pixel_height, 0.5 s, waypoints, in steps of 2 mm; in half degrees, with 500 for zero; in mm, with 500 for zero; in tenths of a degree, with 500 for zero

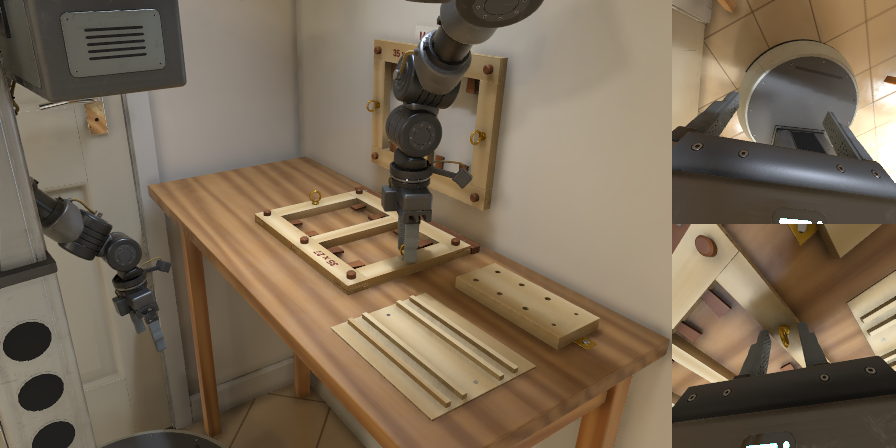R 122 431 866, 0 100 0, 11 0 -99, 37. L -413 730 1036, 18 98 -4, 63 -15 -77, 110. Base. Camera 1270, 0 41 91, 100 0 0

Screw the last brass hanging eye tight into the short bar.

R406248420500500500463 L149335270 B501500500
